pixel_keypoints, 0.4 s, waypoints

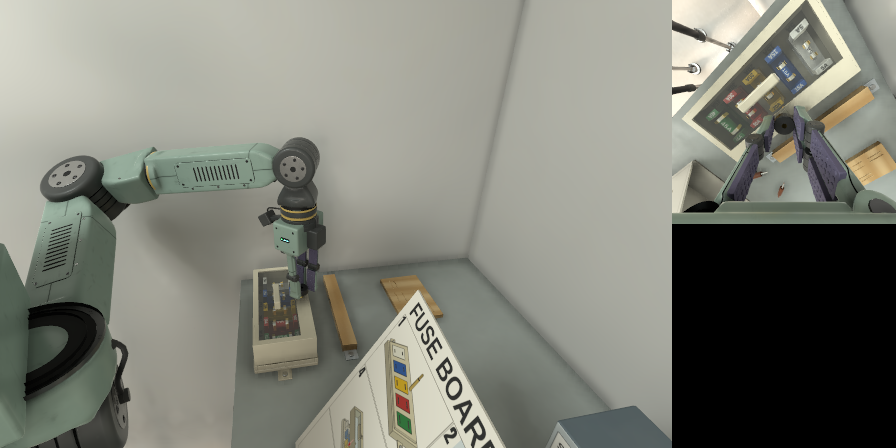R -67 117 698, -2 89 46, 50 -39 77, 24. Base. Camera 524, 2 -89 -46

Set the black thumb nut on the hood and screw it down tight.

R463513504460595522469590487 B500500500
